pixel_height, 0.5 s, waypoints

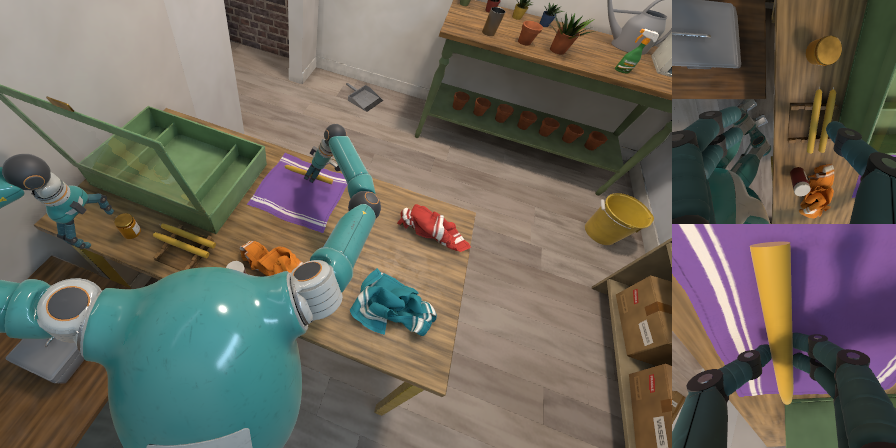R -2 979 918, -30 95 10, -36 -1 -93, 15, tips 0 -19 145, 12 13 147, -12 15 146. L -552 787 510, 5 99 13, 35 -14 92, 84, tips 0 52 146, 12 -50 147, -12 -50 147. Base. Camera 1021, 8 81 58, 100 -9 0

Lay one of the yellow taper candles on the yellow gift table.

R311177022500500500485t500511495i500491497m500491496 L094225233500500500499t500500500i500500500m500500500 B500500500
